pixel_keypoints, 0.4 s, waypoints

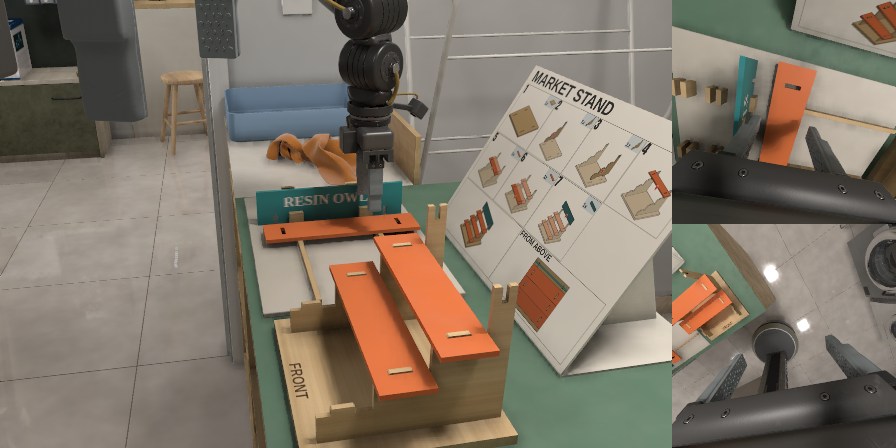R -70 -74 284, 0 91 42, -15 42 -90, 110. L 52 -46 1041, 0 91 42, 20 41 -89, 64. Camera 473, 0 -91 -42

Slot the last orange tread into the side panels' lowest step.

R306047501386213500271298501 L532388515537508516524477514
